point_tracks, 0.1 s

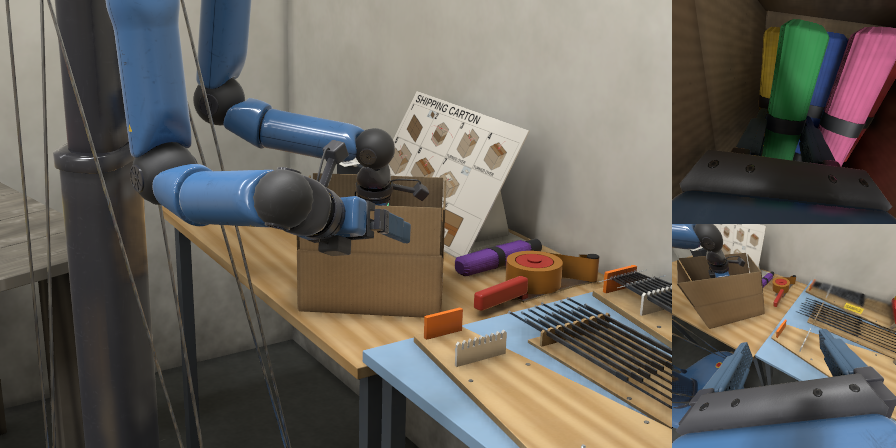R 50 15 1506, 52 21 83, 85 -7 -52, 94. L 75 57 2042, 2 87 49, -15 48 -86, 45. Base. Camera 821, 0 -94 -34
0: (325.7, 215.5, 1.407)
1: (336.1, 236.2, 1.536)
2: (405.4, 230.7, 1.477)
10: (373.5, 197.5, 1.984)
11: (371.6, 261.0, 2.014)
12: (375.5, 244.0, 2.070)
base: (0.000, 0.000, 0.000)

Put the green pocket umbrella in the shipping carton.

0: (325.5, 215.4, 1.407)
1: (335.9, 236.2, 1.536)
2: (405.2, 230.6, 1.477)
10: (373.2, 200.8, 1.987)
11: (371.8, 262.8, 2.021)
12: (375.1, 248.3, 2.069)
